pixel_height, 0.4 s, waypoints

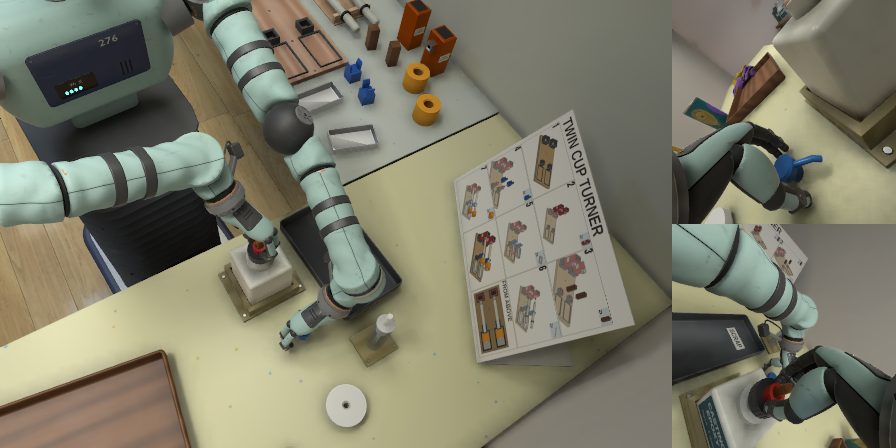R -51 799 392, 0 100 0, 82 0 -57, 20, tips 13 22 105, 18 55 106, 3 53 106. L 35 956 288, 0 100 0, 82 0 57, 54, tips 12 -6 104, 18 -73 106, 4 -72 105. Base. Camera 973, 9 87 48, 99 -10 0

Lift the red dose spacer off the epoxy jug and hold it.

R258239193500500500483t501512497i500492498m500497498 L301319076500515500502t500501500i500499500m500499500 B500500500
